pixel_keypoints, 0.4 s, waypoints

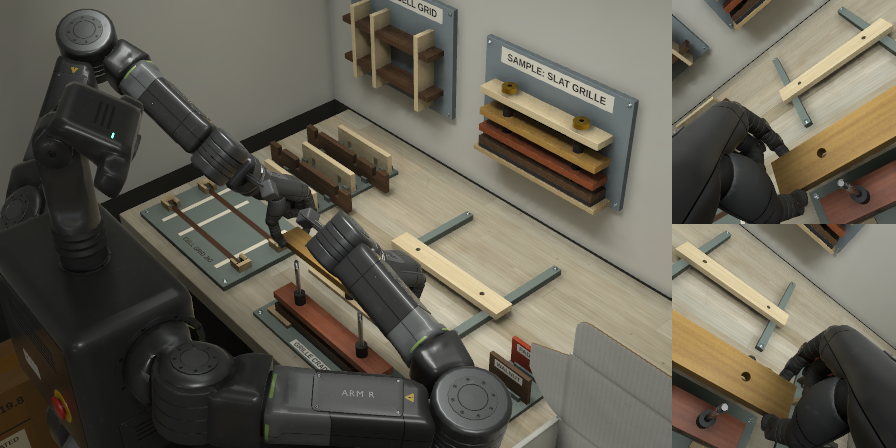R 83 127 1518, 2 77 64, 78 -41 47, 22, tips 15 21 124, 15 71 125, 7 45 62, -10 43 56, -22 42 51. L -72 17 1679, 9 82 57, -78 41 -46, 22, tips 16 -21 124, 16 -71 125, 6 -45 63, -10 -42 56, -22 -42 51. Base. Camera 2040, -6 -79 -61

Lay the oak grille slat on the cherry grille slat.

R542545494535638496548626492t500514497i502486497m500499501r500499500l500500500 L439433495442527497454516493t500485497i501514497m500500500r500501501l500500500 B500500500
